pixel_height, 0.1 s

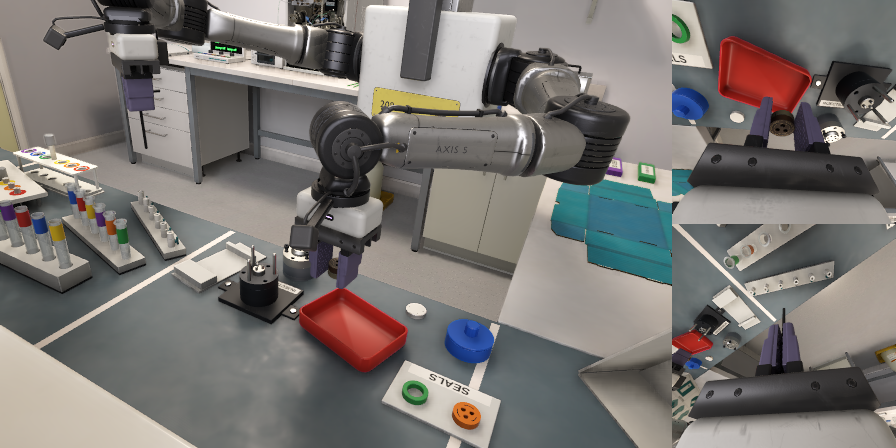R -303 175 727, 0 100 0, -54 0 84, 3. L 19 318 489, 0 100 -1, -84 0 54, 29. Base. Camera 414, 3 46 89, 100 -6 0

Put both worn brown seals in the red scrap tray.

R139101239500500500497 L350288073501501500471 B500500500
